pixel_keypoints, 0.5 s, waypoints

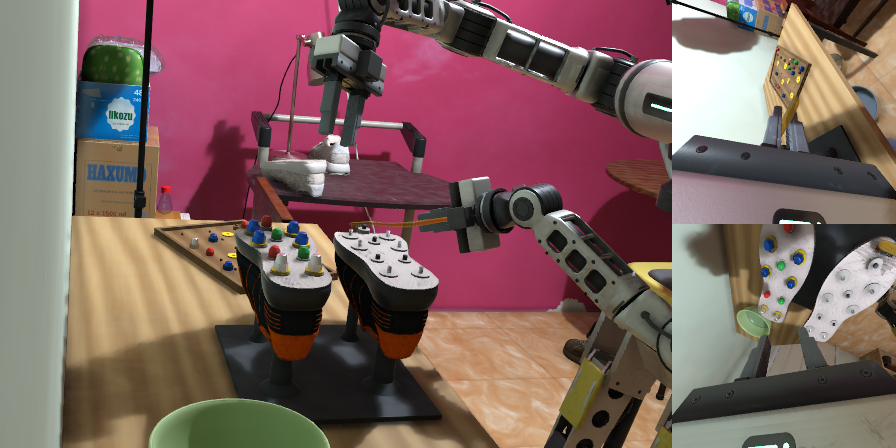R 2 -128 1183, -18 96 -19, 60 26 76, 40. L 150 -3 1388, -68 11 73, 17 99 0, 8. Base. Camera 1350, 12 -95 -28

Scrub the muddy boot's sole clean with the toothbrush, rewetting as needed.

R515244500 L653483501595506501592488501 B500500500
